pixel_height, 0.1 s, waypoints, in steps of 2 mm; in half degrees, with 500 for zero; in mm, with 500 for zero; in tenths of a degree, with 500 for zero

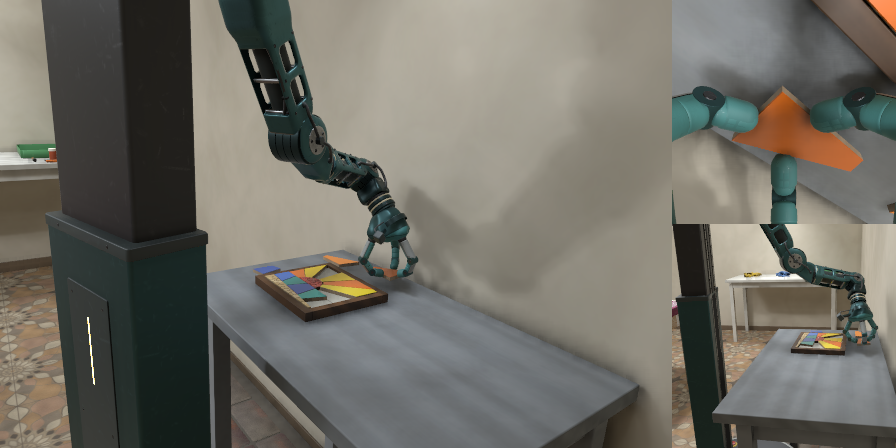R 147 396 1088, 15 99 1, -67 9 74, 38, tips 0 -27 137, 24 14 137, -24 14 137. Base. Camera 1230, 1 25 97, 100 -4 0

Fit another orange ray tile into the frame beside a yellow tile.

R386266428508504484485t500503499i495497497m505497497 B500500500
